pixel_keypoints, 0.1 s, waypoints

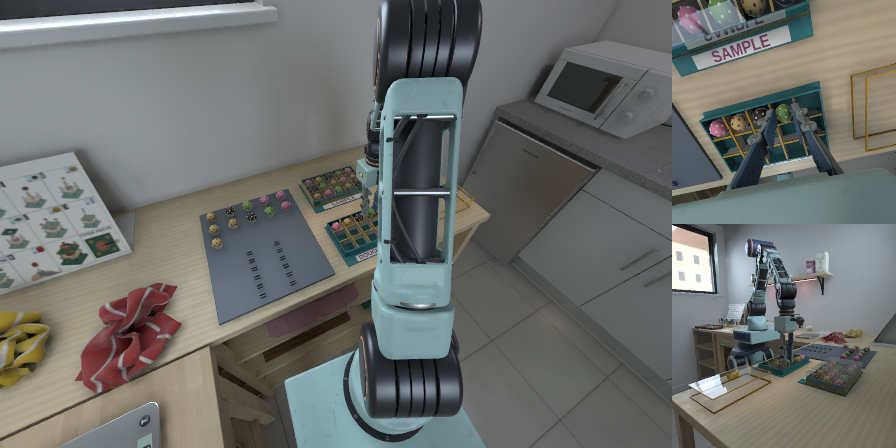R 114 -53 810, 1 66 76, 90 -34 28, 27. Base. Camera 626, 0 -66 -75

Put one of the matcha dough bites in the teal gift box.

R537431499526479498540470501 B500500500
